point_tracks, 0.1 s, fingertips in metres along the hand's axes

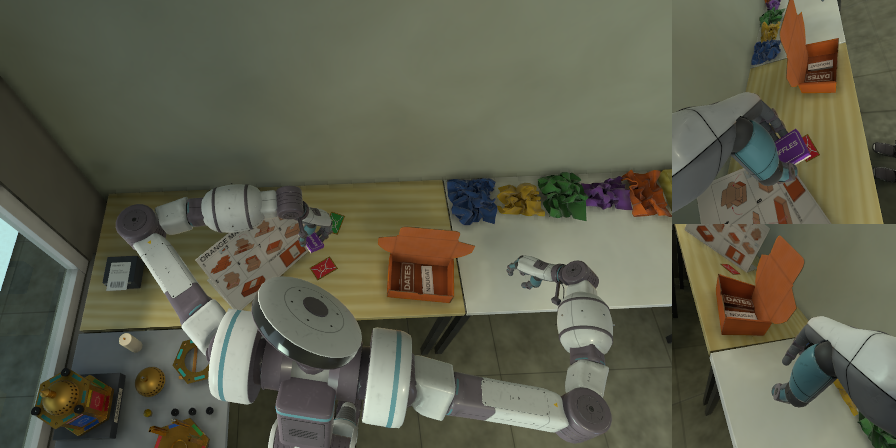R 653 195 1722, -6 42 90, -69 -67 27, 23, tips 22 28 153, 22 88 154, 9 54 93. L -80 52 1666, -21 61 76, -83 30 -47, 50, tips 21 -21 153, 30 -91 154, 6 -91 154. Base. Camera 2578, -1 -47 -88
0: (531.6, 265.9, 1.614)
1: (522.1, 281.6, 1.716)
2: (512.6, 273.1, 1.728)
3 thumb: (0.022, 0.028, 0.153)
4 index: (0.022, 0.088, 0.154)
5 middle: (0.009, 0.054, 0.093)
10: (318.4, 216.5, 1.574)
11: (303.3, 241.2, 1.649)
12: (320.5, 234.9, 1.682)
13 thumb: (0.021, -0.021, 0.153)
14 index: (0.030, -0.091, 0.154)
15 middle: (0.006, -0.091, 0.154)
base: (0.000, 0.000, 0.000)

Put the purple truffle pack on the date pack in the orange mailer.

0: (531.8, 266.0, 1.614)
1: (522.2, 281.6, 1.716)
2: (512.7, 273.1, 1.728)
5 middle: (0.009, 0.054, 0.092)
10: (333.7, 222.6, 1.584)
11: (320.0, 245.4, 1.665)
12: (333.9, 241.4, 1.688)
13 thumb: (0.022, -0.033, 0.152)
14 index: (0.029, -0.082, 0.153)
15 middle: (0.006, -0.088, 0.153)
